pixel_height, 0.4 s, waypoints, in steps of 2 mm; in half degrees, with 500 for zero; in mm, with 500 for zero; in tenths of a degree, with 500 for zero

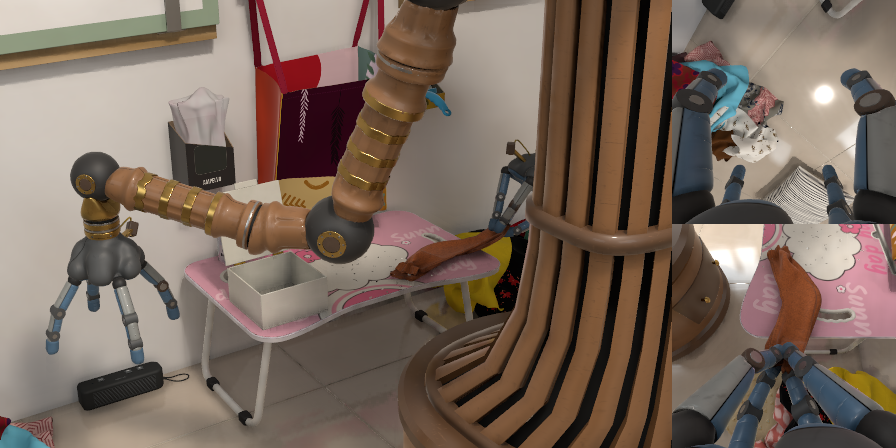R 349 889 2060, -58 73 -36, 7 48 87, 1, tips 0 -10 182, 11 -3 184, -4 10 184, -17 1 179. L -406 848 1547, 0 100 0, 85 0 52, 195, tips 0 110 179, 110 0 179, 0 -110 179, -110 0 179. Base. Camera 1197, -1 39 92, 100 2 0

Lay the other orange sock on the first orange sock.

R486212173526503455499t500517491i474503486m505475488r515499492 L113327174500500500500 B500500500
